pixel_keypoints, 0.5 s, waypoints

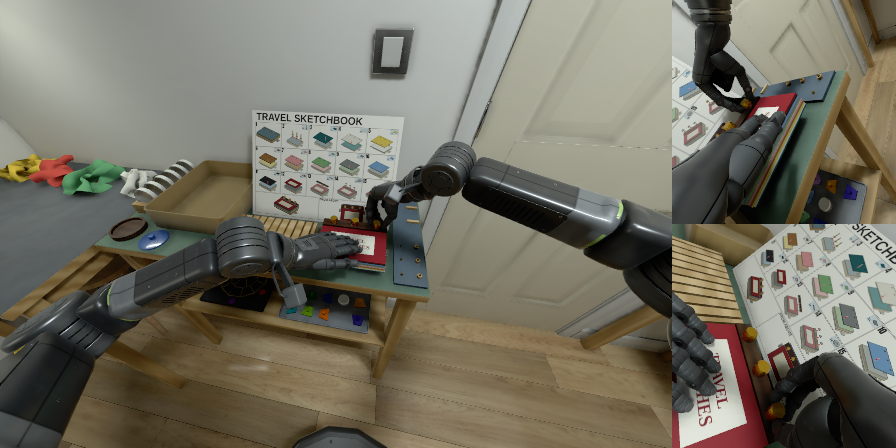R 108 -4 563, -4 73 68, -56 -58 59, 6, tips 11 36 123, 27 62 127, 6 52 122, -10 44 56, -22 42 51. L -25 118 500, 10 67 74, -77 52 -37, 30, tips 56 -104 75, 27 -143 96, 4 -153 103, -18 -145 98, -40 -123 85. Base. Head 4 33. Camera 1258, -1 -73 -68

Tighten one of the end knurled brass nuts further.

R548436497548499509530496485t503492501i497504499m500518504r500496506l501497507 L481532524481589516492575508t500500500i500500500m501518517r500501501l500501501 B500500501
